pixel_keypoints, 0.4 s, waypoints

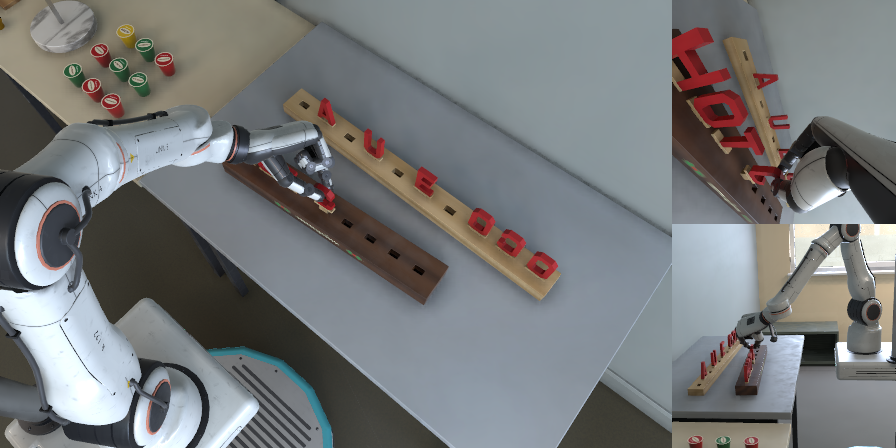R -26 -72 1044, 56 67 49, 62 -73 28, 0, tips 22 50 176, 24 77 179, 9 64 89, -15 61 79, -31 59 72. Base. Camera 1035, -2 -43 -90

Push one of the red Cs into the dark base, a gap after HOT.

R449379508482452508489442508t503518494i503481493m500500500r500500499l501500500 B500500500
